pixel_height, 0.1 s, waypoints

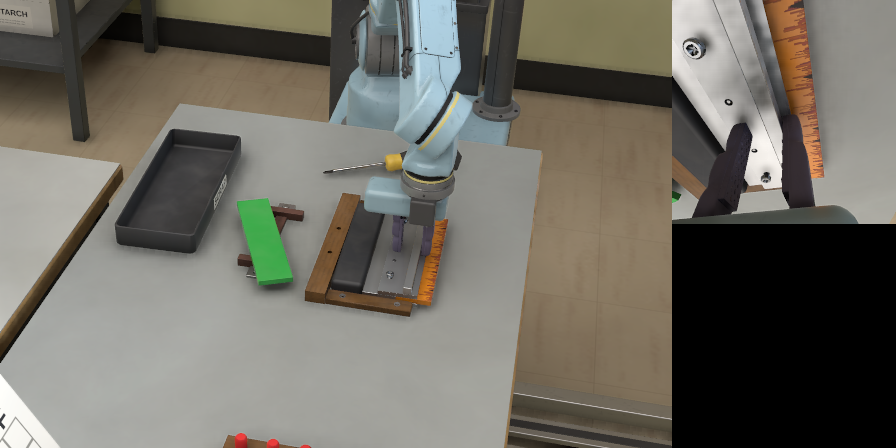R 137 873 1204, 0 100 0, 98 0 -20, 27. Camera 903, 1 57 82, 100 -3 0

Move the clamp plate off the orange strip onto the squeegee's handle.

R420244031500500500500
